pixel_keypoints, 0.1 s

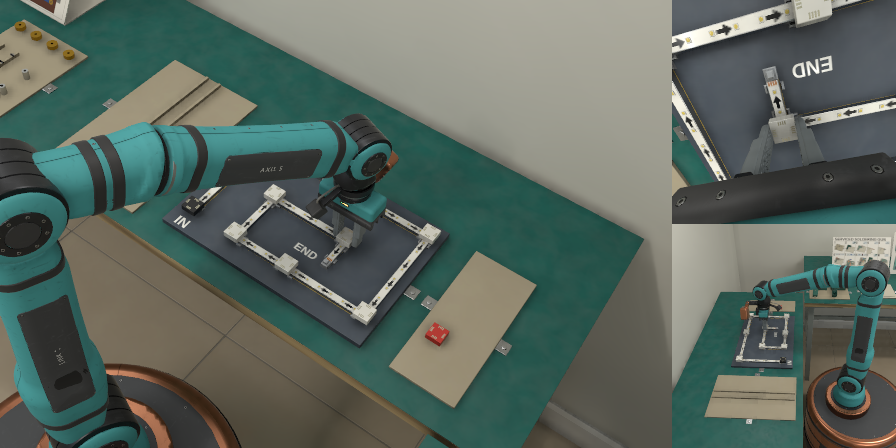R 21 18 1464, -7 63 78, -82 -48 32, 30. Camera 1179, 7 -63 -78

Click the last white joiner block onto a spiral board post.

R516447499515516502507509496
